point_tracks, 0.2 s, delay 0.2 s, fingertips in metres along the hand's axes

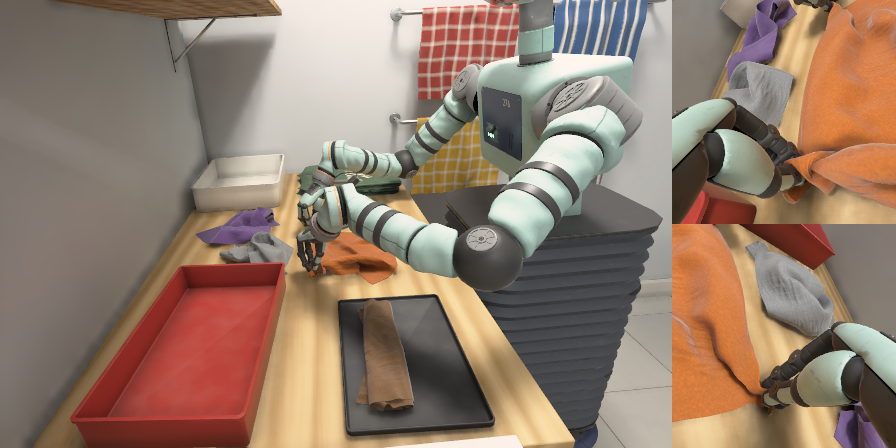R -69 3 1060, -1 90 43, -78 27 -57, 0, tips 13 35 106, 19 43 106, 3 38 105. L -54 93 871, 0 90 43, 75 28 -60, 0, tips 12 -32 105, 19 -42 105, 5 -41 106. Base. Camera 1258, -5 -90 -43
0: (308.9, 182.6, 1.009)
1: (312.8, 223.3, 1.066)
2: (306.9, 225.3, 1.055)
3 thumb: (0.013, 0.035, 0.106)
4 index: (0.019, 0.043, 0.106)
5 middle: (0.003, 0.038, 0.105)
10: (309.5, 215.7, 0.820)
11: (314.1, 266.2, 0.865)
12: (307.7, 263.1, 0.877)
13 thumb: (0.012, -0.032, 0.105)
14 index: (0.019, -0.042, 0.105)
15 middle: (0.005, -0.041, 0.106)
base: (0.000, 0.000, 0.000)

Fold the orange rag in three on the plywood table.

3 thumb: (0.016, 0.068, 0.089)
4 index: (0.015, 0.023, 0.095)
5 middle: (0.005, 0.030, 0.099)
10: (309.4, 215.8, 0.820)
11: (318.4, 268.3, 0.857)
12: (303.5, 261.1, 0.885)
13 thumb: (0.013, -0.018, 0.104)
14 index: (0.018, -0.060, 0.106)
15 middle: (0.003, -0.060, 0.106)
